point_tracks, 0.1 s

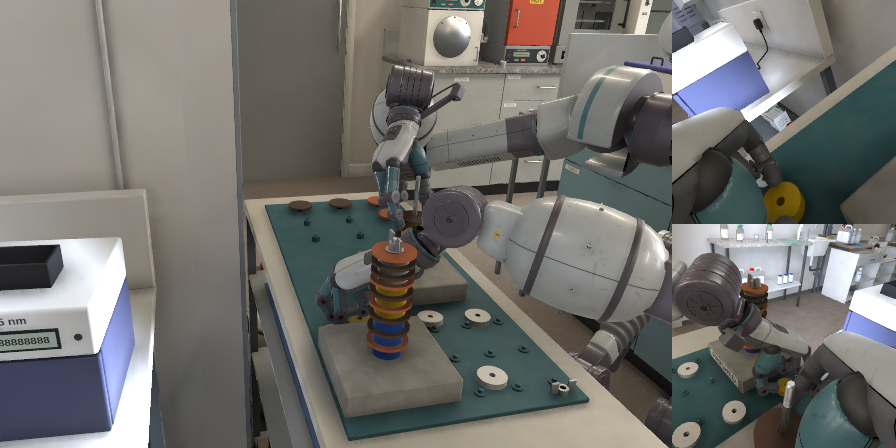R 135 -19 982, 27 96 8, -68 25 -69, 43, tips 21 14 153, 21 101 155, 9 54 93. L 37 161 896, -7 86 51, 100 6 3, 19, tips 24 -31 133, 25 -85 136, 8 -55 81. Camera 506, 3 -92 -39
0: (394.1, 146.1, 0.972)
1: (421.9, 208.0, 1.004)
2: (401.0, 216.4, 0.960)
3: (0.021, 0.014, 0.153)
4: (0.021, 0.101, 0.155)
5: (0.009, 0.054, 0.093)
10: (364.6, 261.3, 0.835)
11: (369.7, 323.4, 0.897)
12: (345.7, 322.0, 0.896)
13: (0.024, -0.031, 0.133)
14: (0.025, -0.085, 0.136)
15: (0.008, -0.055, 0.081)

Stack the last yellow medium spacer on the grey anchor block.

0: (391.3, 144.3, 0.975)
1: (419.1, 206.1, 1.006)
2: (398.2, 214.3, 0.963)
10: (364.7, 260.5, 0.835)
11: (368.7, 322.5, 0.896)
12: (346.9, 321.3, 0.895)
13: (0.024, -0.032, 0.132)
14: (0.025, -0.081, 0.135)
15: (0.008, -0.054, 0.082)
